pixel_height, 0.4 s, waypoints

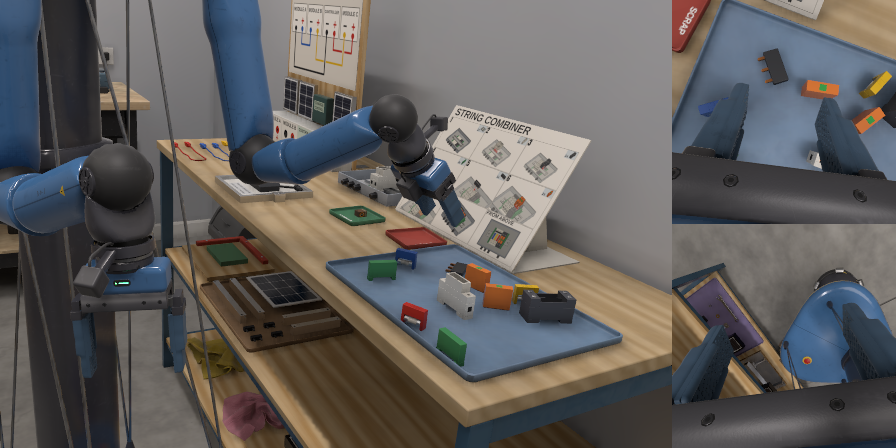R -210 418 674, 8 99 -8, -99 8 -11, 94. L 213 329 1088, 50 77 40, 62 0 -78, 58. Base. Camera 472, 2 32 95, 100 -8 0

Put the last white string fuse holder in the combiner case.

R134360054 L456261091500524499500 B500500500
